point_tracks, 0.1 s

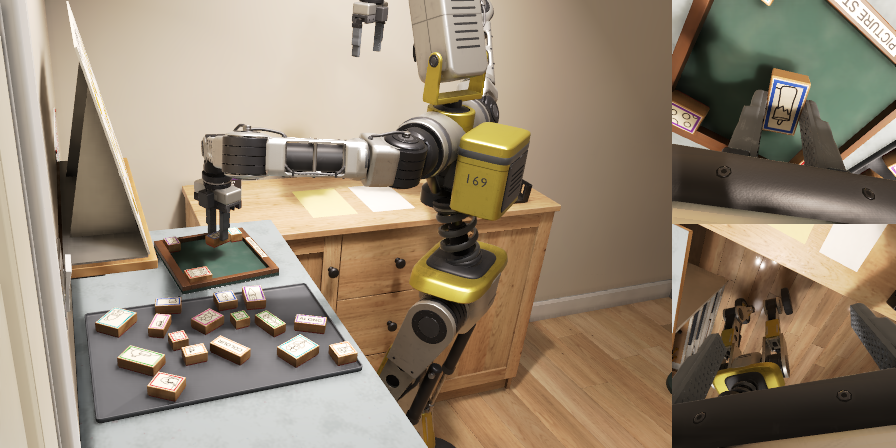R 82 -467 1739, -7 90 42, 50 -33 80, 110. L -278 20 1532, -7 90 42, 78 31 -54, 30. Base. Camera 756, 7 -90 -42
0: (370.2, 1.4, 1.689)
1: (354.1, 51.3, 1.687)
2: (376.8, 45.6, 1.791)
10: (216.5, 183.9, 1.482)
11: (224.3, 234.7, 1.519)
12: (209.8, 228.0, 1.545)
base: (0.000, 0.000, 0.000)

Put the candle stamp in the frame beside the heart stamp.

0: (370.2, 1.4, 1.689)
1: (354.2, 51.3, 1.687)
2: (376.9, 45.6, 1.791)
10: (216.2, 175.5, 1.534)
11: (219.9, 224.8, 1.569)
12: (212.5, 218.5, 1.599)
